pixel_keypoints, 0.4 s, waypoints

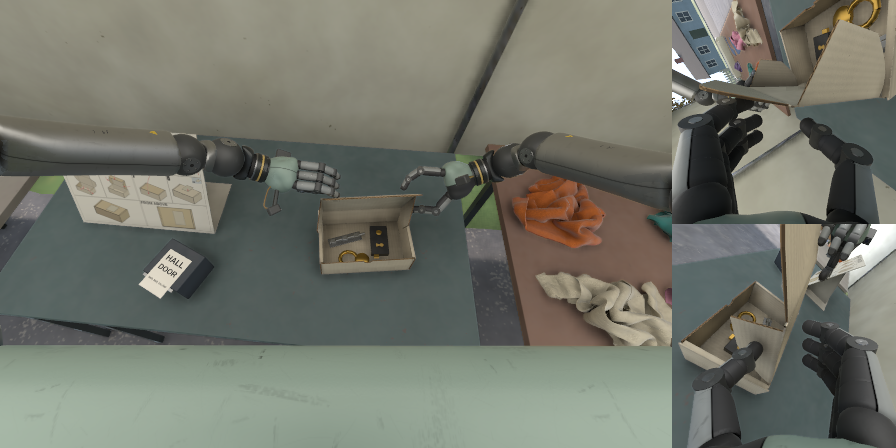R 189 -70 750, -90 31 31, -37 -92 -13, 46, tips 0 -34 144, 23 29 146, 0 29 146, -23 29 146. L -23 -86 709, 87 21 44, -46 9 88, 43, tips 0 28 143, 23 -42 146, 0 -33 146, -23 -32 146. Base. Head 0 60. Camera 1614, 0 -50 -87

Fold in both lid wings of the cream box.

R623436488577475498570445495t500507500i500497500m500497500r500497500 L452446462482456509501465520t500506503i500510501m500501500r500500501 B500500500
